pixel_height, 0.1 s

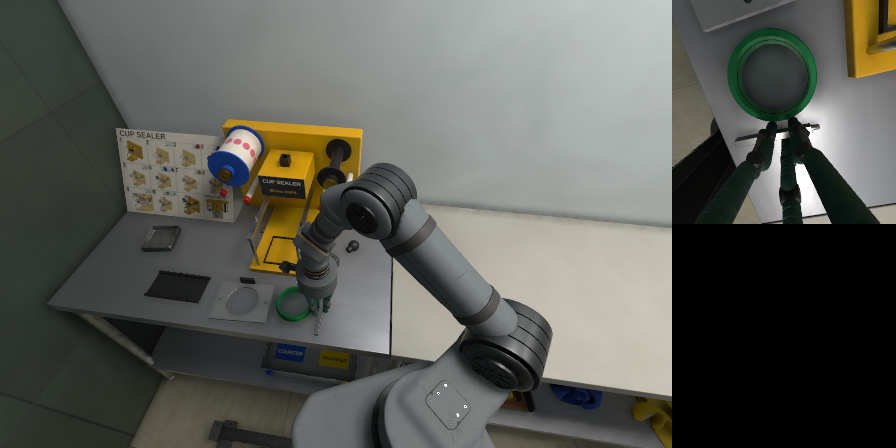R -48 788 403, -1 100 0, -36 0 93, 20. Base. Head -15 47. Camera 802, 0 73 68, 100 0 0

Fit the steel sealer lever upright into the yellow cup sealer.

R318304030500500500480 B500500500
